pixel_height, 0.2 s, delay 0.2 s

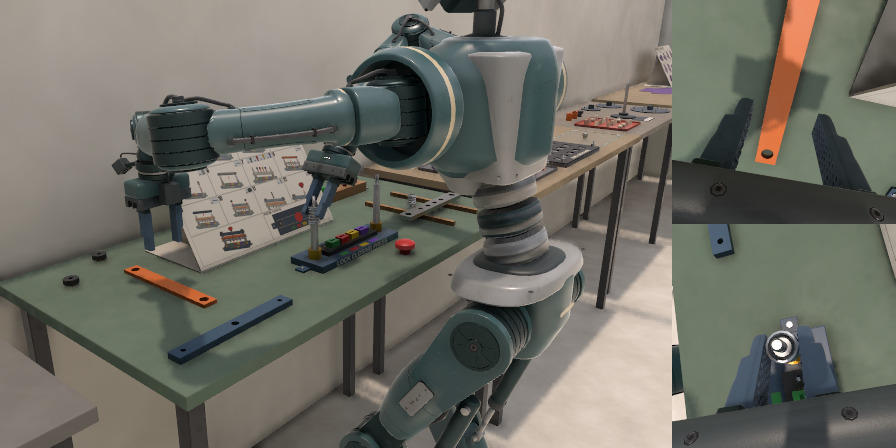R -45 383 1186, -37 82 -45, -77 0 63, 23. L -324 404 1078, 0 100 -1, 64 0 77, 50. Base. Camera 502, 0 33 94, 100 0 0

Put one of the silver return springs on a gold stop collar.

R314232071500500500477 L162238098 B500500500
